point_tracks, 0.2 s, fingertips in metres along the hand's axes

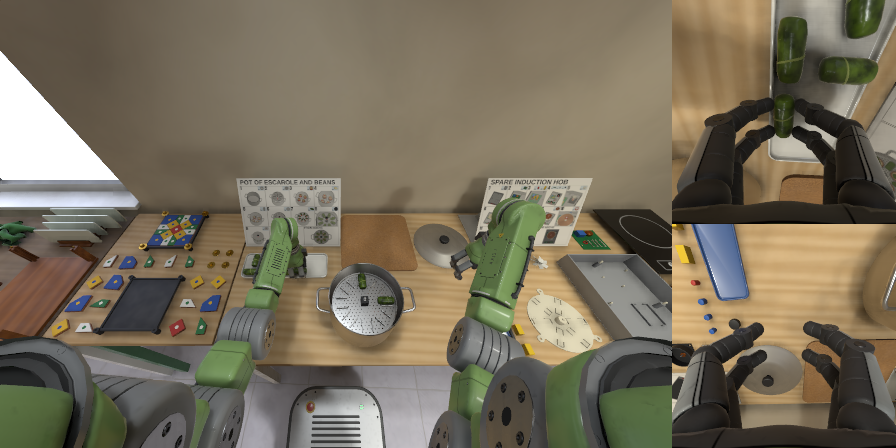R 412 148 701, 0 65 76, -100 0 0, 43, tips 18 -30 146, 18 30 146, -18 30 146, -18 -30 146. L -144 182 890, 7 64 76, -7 -76 65, 21, tips 18 18 146, 18 -18 146, -18 -18 146, -18 18 145. Base. Head 0 49. Camera 831, 0 -65 -76
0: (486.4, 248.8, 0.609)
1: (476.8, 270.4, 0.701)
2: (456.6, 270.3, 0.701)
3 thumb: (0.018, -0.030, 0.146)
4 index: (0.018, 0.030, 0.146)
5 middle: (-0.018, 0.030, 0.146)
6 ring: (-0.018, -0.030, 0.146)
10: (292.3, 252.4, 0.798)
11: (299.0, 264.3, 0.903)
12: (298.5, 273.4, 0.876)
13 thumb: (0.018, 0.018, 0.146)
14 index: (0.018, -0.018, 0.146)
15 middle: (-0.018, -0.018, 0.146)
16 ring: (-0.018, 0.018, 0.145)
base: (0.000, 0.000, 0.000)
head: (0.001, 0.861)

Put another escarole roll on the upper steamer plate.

0: (486.5, 248.8, 0.609)
1: (476.9, 270.4, 0.700)
2: (456.6, 270.4, 0.700)
10: (291.4, 248.6, 0.779)
11: (298.3, 262.8, 0.879)
12: (298.0, 268.6, 0.863)
13 thumb: (0.018, 0.015, 0.145)
14 index: (0.018, -0.014, 0.145)
15 middle: (-0.018, -0.014, 0.144)
16 ring: (-0.018, 0.014, 0.145)
head: (-0.002, 0.861)
